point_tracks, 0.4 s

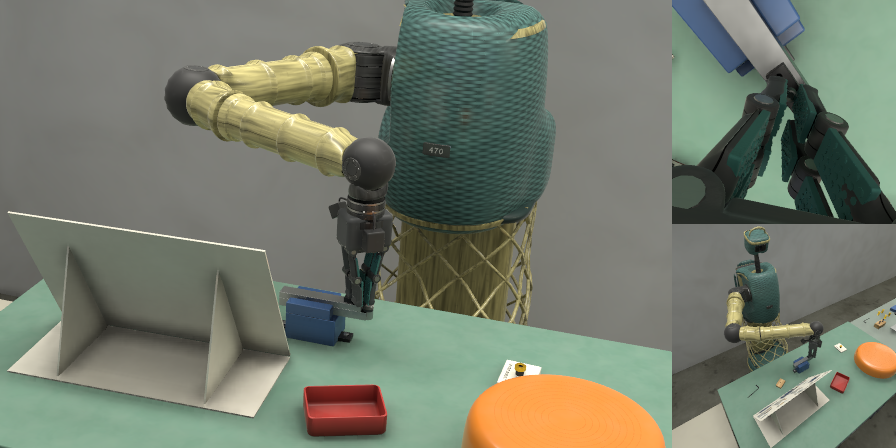R 41 114 1768, -5 92 40, 93 -10 35, 9. Camera 902, 4 -92 -39
0: (363.6, 225.3, 1.721)
1: (351.4, 290.8, 1.763)
2: (367.1, 288.8, 1.773)

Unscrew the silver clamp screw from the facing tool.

0: (365.8, 224.6, 1.722)
1: (351.6, 292.2, 1.757)
2: (371.9, 286.1, 1.782)
